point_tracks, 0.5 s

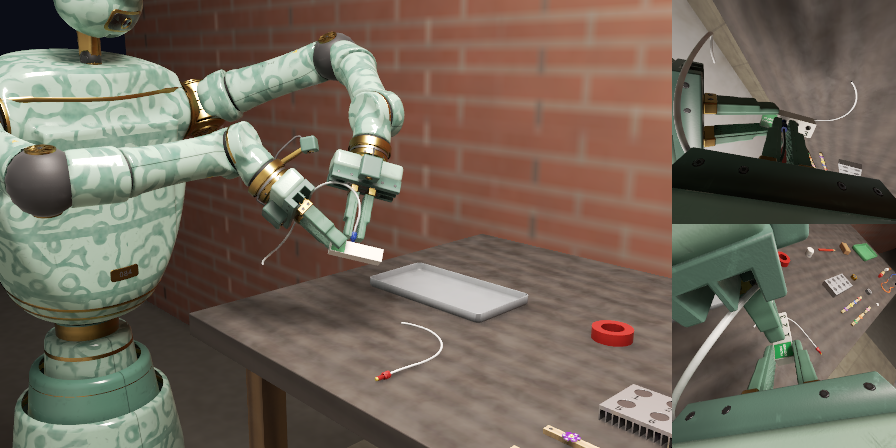R -1 27 1081, 73 68 -7, 16 -28 -95, 24. L 28 12 1096, -18 92 -35, 96 25 15, 9. Camera 436, -1 -97 -24
0: (277.2, 187.9, 1.090)
1: (332.2, 244.5, 1.102)
2: (336.9, 237.0, 1.060)
10: (366.3, 161.9, 1.138)
11: (362.0, 233.3, 1.098)
12: (344.4, 228.8, 1.094)

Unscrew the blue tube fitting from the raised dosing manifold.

0: (277.2, 188.1, 1.090)
1: (333.2, 242.9, 1.091)
2: (335.4, 239.5, 1.072)
10: (366.5, 160.1, 1.139)
11: (366.5, 229.3, 1.087)
12: (340.4, 228.5, 1.105)
